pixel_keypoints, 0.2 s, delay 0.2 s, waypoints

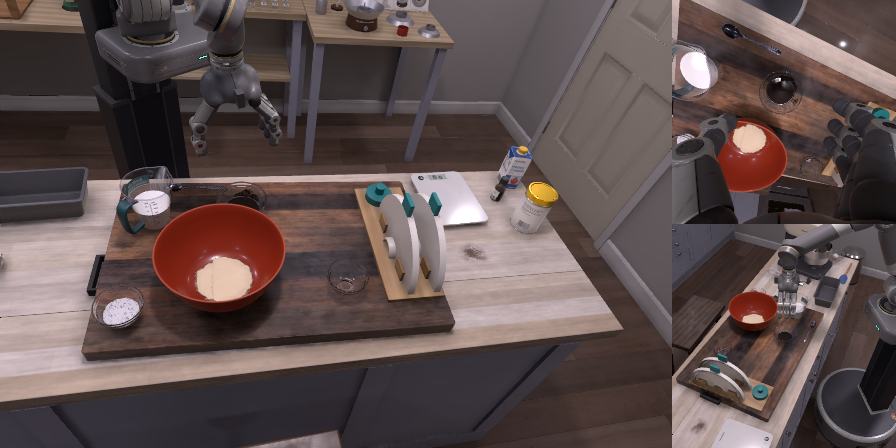R -214 -185 951, -8 63 77, 88 -32 35, 126, tips 0 -77 176, 30 72 178, 0 72 178, -30 72 178. Base. Camera 852, 12 -69 -72

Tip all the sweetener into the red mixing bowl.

R358325430341397470408392417t500504499i500498500m500498500r500498500 B500500500
